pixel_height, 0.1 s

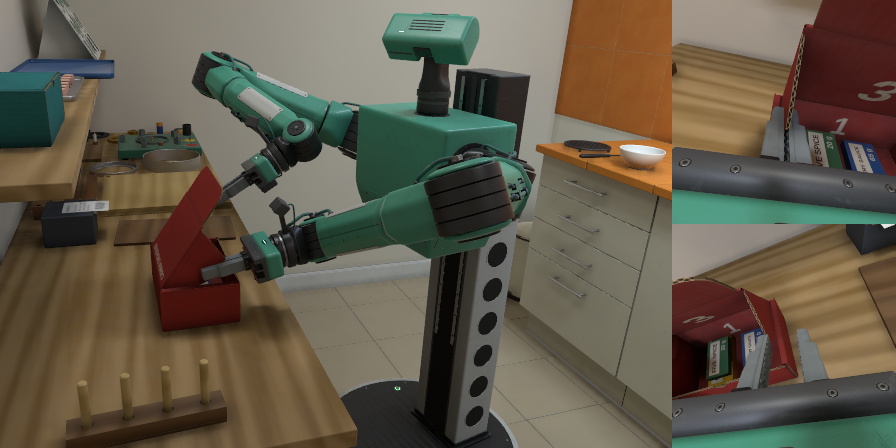R -225 378 1174, -79 54 -29, -26 14 96, 27. L -205 438 934, -92 19 -35, -36 -1 93, 2. Base. Camera 538, 1 34 94, 100 -4 0

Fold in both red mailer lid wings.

R218176198487520471502 L207270101500500500498 B500500500
